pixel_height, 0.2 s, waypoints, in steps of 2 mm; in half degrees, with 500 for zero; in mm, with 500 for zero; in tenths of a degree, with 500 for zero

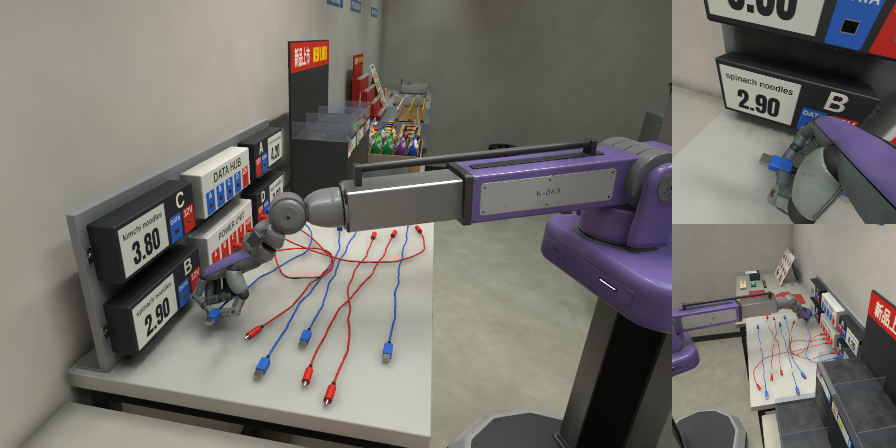R -204 478 684, -7 89 -45, -96 7 28, 0, tips 18 35 104, 19 60 104, 7 33 75, -8 29 68, -17 31 60. Base. Camera 1354, 1 39 92, 100 -2 0

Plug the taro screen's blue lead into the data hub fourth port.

R222296452500518500500t500503498i501494497m500499497r500500496l501500498 B500500500
